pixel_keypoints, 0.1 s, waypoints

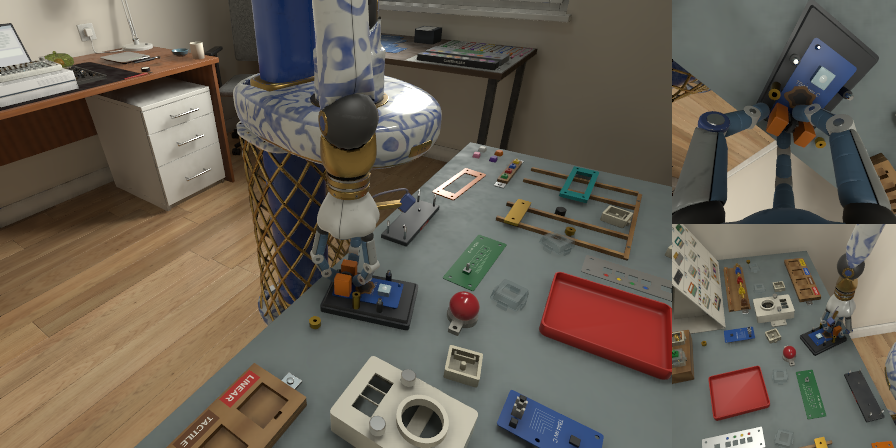R 20 75 669, 2 83 56, -30 54 -79, 30, tips 0 -28 146, 18 10 148, -18 10 148. Base. Camera 480, -2 -83 -56

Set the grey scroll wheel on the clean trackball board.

R511474500515555497507582503t500500500i498499500m502500500 B500500500
